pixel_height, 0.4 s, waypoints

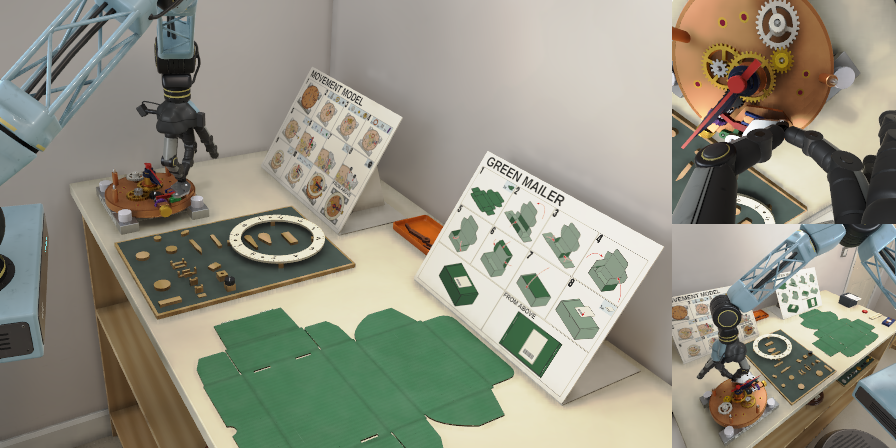R -335 716 1571, 0 100 0, 30 0 95, 0, tips 0 -12 172, 30 114 166, 0 10 175, -30 113 166. Base. Camera 804, 2 47 88, 100 -5 0

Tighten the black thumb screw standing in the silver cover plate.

R181170086499588500500t500504499i500495504m500490495r500498501 B500500500
